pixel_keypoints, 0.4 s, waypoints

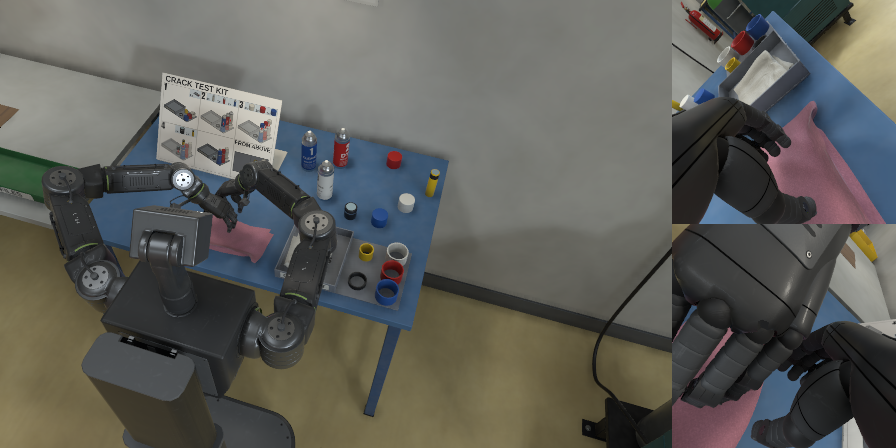R -325 -52 1647, -6 63 77, -94 -31 17, 48, tips 13 9 105, 18 70 105, 3 70 106, -10 70 102, -23 71 92. L -348 7 1597, -6 63 78, -97 -21 9, 48, tips 13 -9 104, 17 -70 106, 3 -70 105, -10 -70 102, -23 -72 92. Base. Camera 1356, 6 -63 -78

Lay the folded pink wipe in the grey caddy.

R389463534401504533385496531t500500500i500500500m500500500r500500500l500500500 L379491537375525534392530536t500500500i500500500m500500500r500500500l500500500 B500500500
